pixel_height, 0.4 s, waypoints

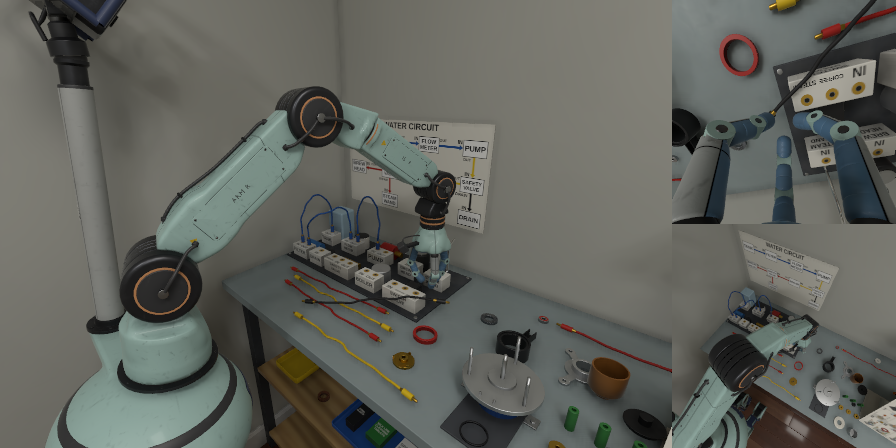R 216 486 790, 0 100 -1, 3 1 100, 24, tips 0 -20 146, 17 10 146, -17 10 147. Base. Camera 590, -2 38 93, 100 5 0

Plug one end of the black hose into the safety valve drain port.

R432273115500449500499t500500500i500500500m500500500
